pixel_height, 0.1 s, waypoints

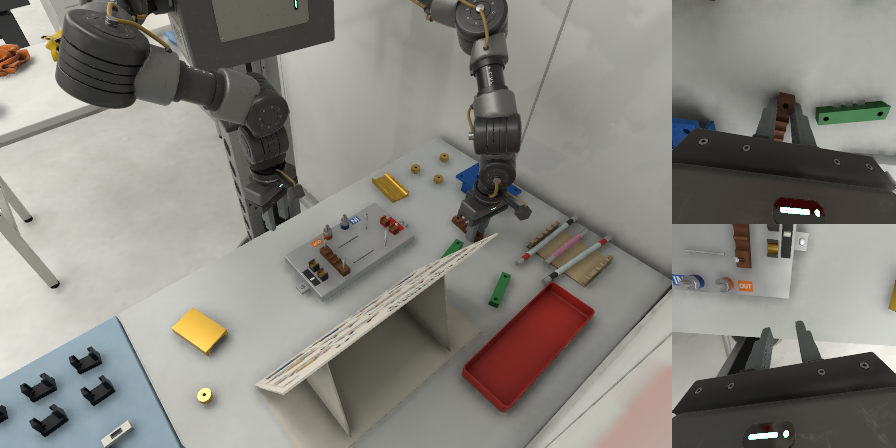R -144 674 645, -1 100 0, -56 0 -83, 32. L 316 784 690, -1 100 0, -85 -1 -52, 20. Base. Camera 797, -2 73 68, 100 2 0

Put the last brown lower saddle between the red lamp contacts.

R276218124 L474230024500500500480 B500500500
